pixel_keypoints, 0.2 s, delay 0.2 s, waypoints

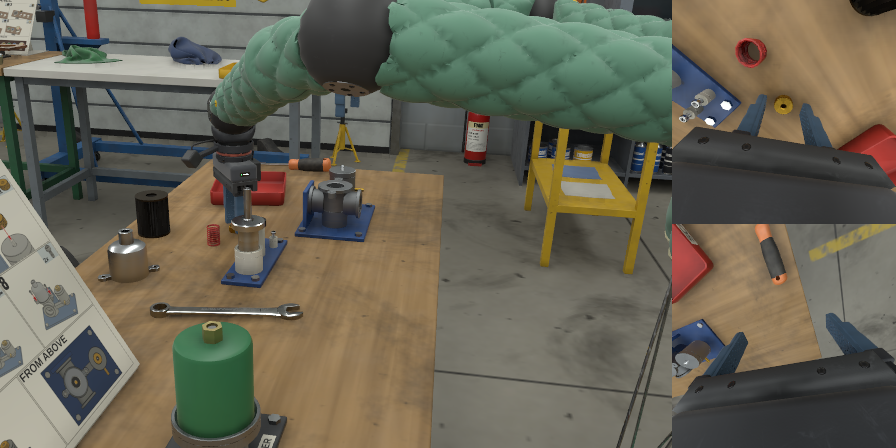R 27 -268 1543, -2 93 36, 30 -34 89, 110. L -184 -5 1243, -3 93 36, -45 -33 83, 47. Camera 467, 2 -93 -36

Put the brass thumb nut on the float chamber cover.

R512244500502332500518316500 L399405501394490501406508502
